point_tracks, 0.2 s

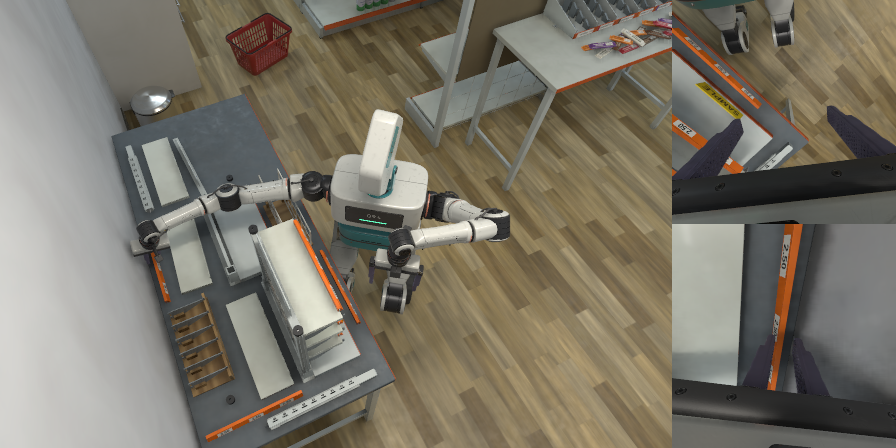R -714 137 1874, -26 43 86, -89 24 -39, 27. L 184 190 1557, 1 54 84, 98 16 -11, 128. Base. Camera 1709, -1 -54 -84
0: (149.9, 246.0, 1.770)
1: (158.3, 256.5, 1.883)
2: (145.7, 259.7, 1.865)
10: (395.5, 264.3, 1.456)
11: (414.7, 285.8, 1.548)
12: (369.3, 277.7, 1.565)
base: (0.000, 0.000, 0.000)

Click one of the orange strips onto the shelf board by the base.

0: (151.3, 247.8, 1.784)
1: (159.5, 258.1, 1.896)
2: (147.0, 261.3, 1.878)
10: (395.5, 264.4, 1.456)
11: (414.7, 285.9, 1.548)
12: (369.3, 277.7, 1.565)
